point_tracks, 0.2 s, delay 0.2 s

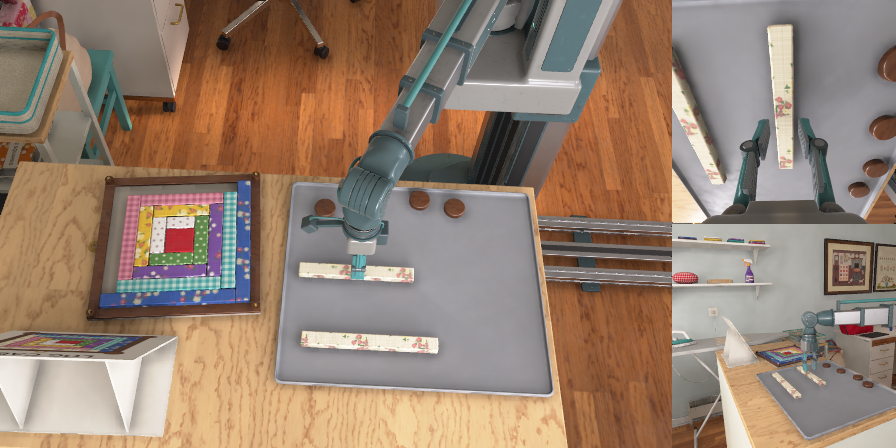R 41 72 1340, -3 54 84, 4 -84 54, 37. Camera 1220, 3 -54 -84
0: (360.7, 227.4, 1.239)
1: (356.5, 274.2, 1.325)
2: (357.2, 248.2, 1.355)

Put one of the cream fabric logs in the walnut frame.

0: (359.2, 233.5, 1.258)
1: (355.2, 279.3, 1.344)
2: (356.0, 253.5, 1.374)
